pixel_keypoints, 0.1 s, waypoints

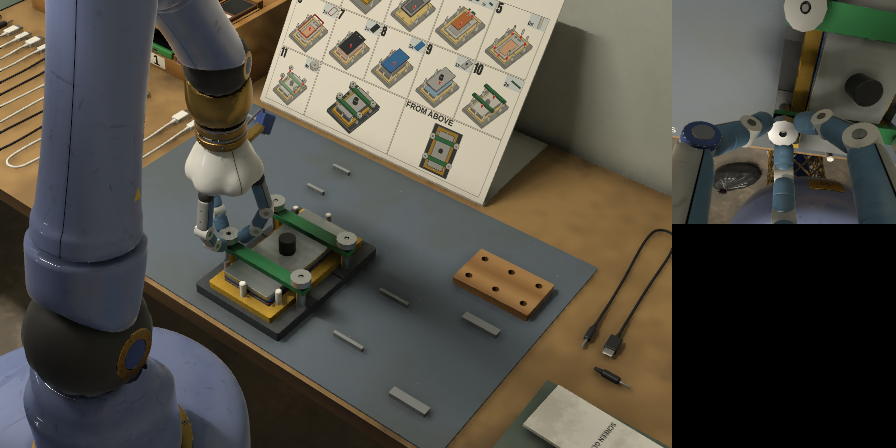R -134 11 1207, -2 74 67, 51 59 -63, 21, tips 0 -19 146, 16 9 146, -16 9 146. Base. Camera 865, 2 -76 -65

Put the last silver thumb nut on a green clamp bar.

R386400502385497503400529500t500497500i502501500m497501500 B500500499
